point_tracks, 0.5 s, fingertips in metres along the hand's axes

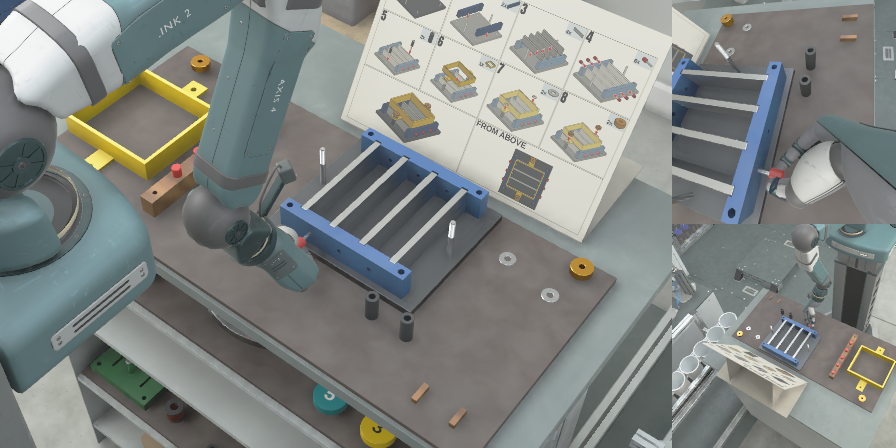R -51 30 1370, 3 -21 98, 56 81 16, 2, tips 15 34 124, 16 57 125, 7 45 63. Base. Camera 1079, 0 -67 -74
0: (290.0, 268.6, 1.253)
1: (292.3, 238.8, 1.368)
2: (301.6, 252.0, 1.372)
3 thumb: (0.015, 0.034, 0.124)
4 index: (0.016, 0.057, 0.125)
5 middle: (0.007, 0.045, 0.063)
base: (0.000, 0.000, 0.000)

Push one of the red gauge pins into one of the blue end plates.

0: (298.9, 260.1, 1.262)
1: (300.7, 231.6, 1.378)
2: (309.2, 243.6, 1.381)
3 thumb: (0.018, 0.049, 0.119)
4 index: (0.018, 0.044, 0.120)
